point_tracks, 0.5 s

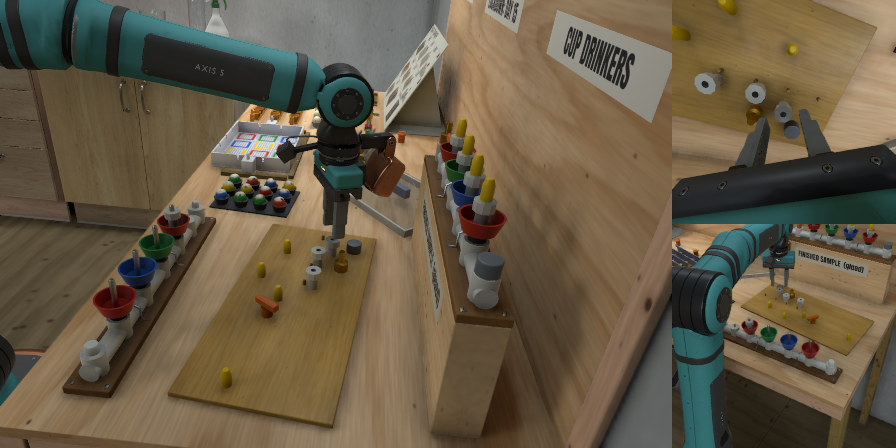R -4 1 880, -6 87 48, -33 -47 82, 38. Camera 496, 6 -87 -48
0: (337.2, 158.7, 0.822)
1: (338.5, 232.1, 0.857)
2: (327.4, 216.0, 0.904)

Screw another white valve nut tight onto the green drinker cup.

0: (336.5, 173.5, 0.834)
1: (337.7, 245.4, 0.868)
2: (327.1, 228.8, 0.916)
